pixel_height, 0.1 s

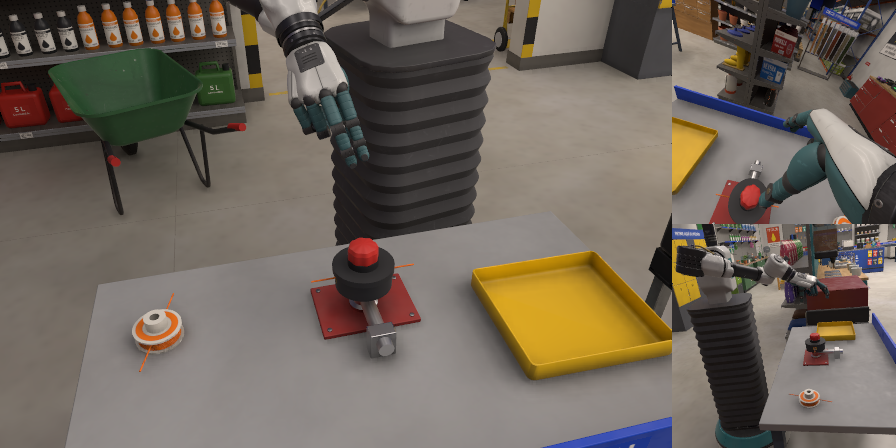R 11 328 676, 33 93 -15, 5 -18 -98, 96, tips 15 -12 123, 23 106 124, 6 106 125, -10 40 66, -21 39 60. Base. Camera 638, -2 56 83, 100 3 0

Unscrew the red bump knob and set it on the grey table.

R346147302499509489500t500500500i500500500m500500500r500500500l500500500 B500500500
